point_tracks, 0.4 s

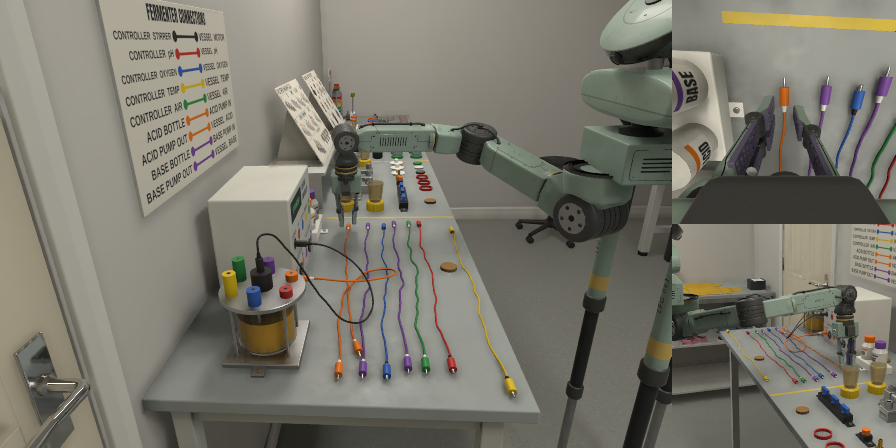R 35 -18 1338, 5 86 51, 100 -2 -6, 24. Base. Camera 528, -4 -93 -37
0: (345.5, 180.1, 1.278)
1: (339.5, 217.0, 1.340)
2: (354.3, 216.7, 1.337)
base: (0.000, 0.000, 0.000)

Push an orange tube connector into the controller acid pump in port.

0: (345.7, 187.3, 1.286)
1: (339.7, 223.7, 1.348)
2: (354.5, 223.4, 1.345)
